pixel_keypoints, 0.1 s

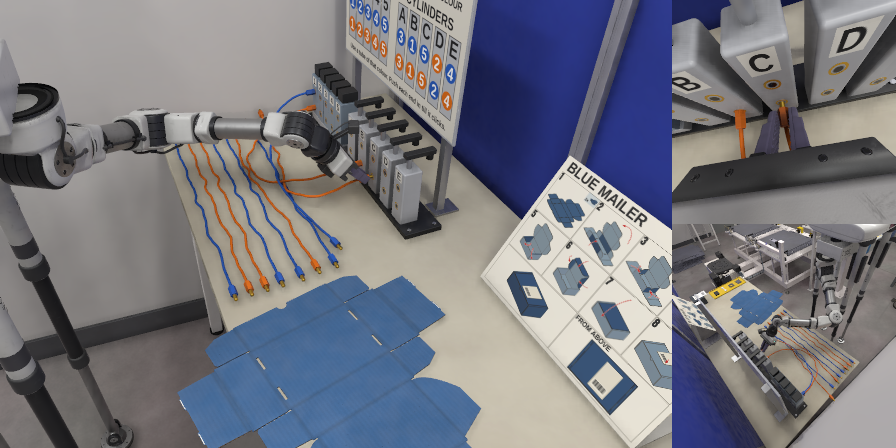R 62 -116 1381, 64 38 67, 39 59 -71, 14. Base. Camera 847, 0 -78 -63

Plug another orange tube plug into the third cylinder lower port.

R497390502527421498530428505 B500500500
